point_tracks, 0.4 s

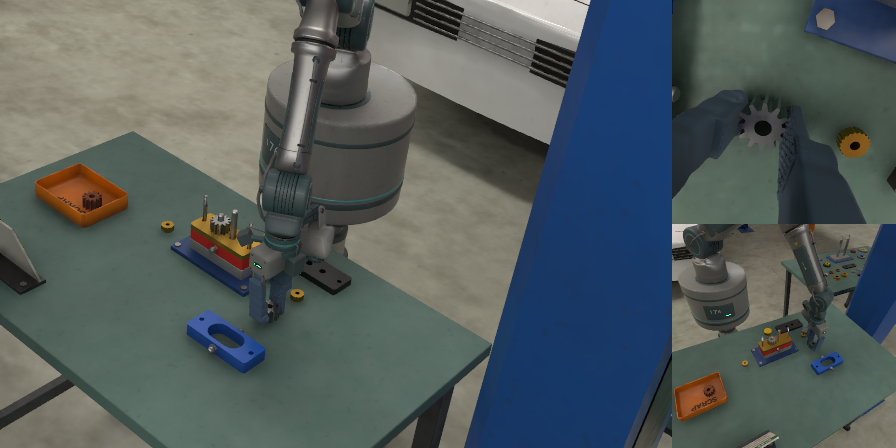R -113 151 1808, -12 82 56, 63 -37 69, 31. Base. Camera 1170, 12 -82 -56
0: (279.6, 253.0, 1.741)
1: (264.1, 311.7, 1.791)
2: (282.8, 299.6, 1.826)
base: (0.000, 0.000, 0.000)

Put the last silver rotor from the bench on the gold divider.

0: (278.2, 211.0, 1.711)
1: (268.4, 268.3, 1.772)
2: (275.8, 263.8, 1.785)
